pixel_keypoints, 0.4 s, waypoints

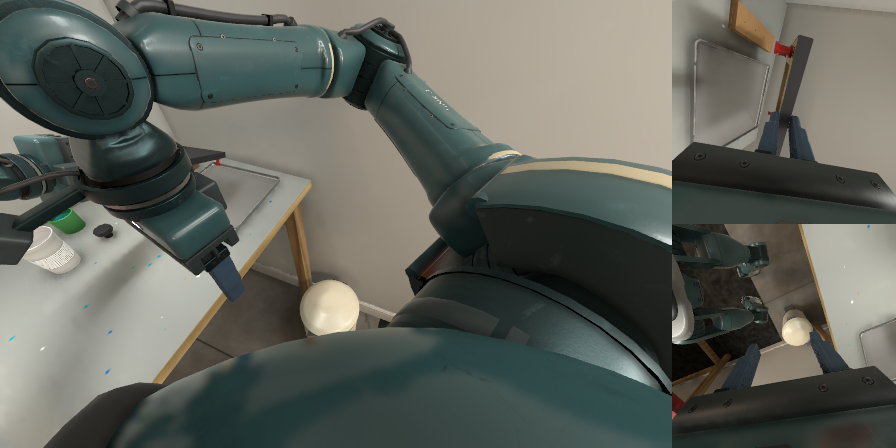R -150 58 281, -1 69 73, -84 -40 37, 70. L -456 -130 486, 21 -40 89, 10 -90 -43, 15. Base. Head -42 47. Camera 466, 0 -68 -73

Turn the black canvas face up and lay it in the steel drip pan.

R319455496400600498352546498 L203424497278394500282416495 B494493431
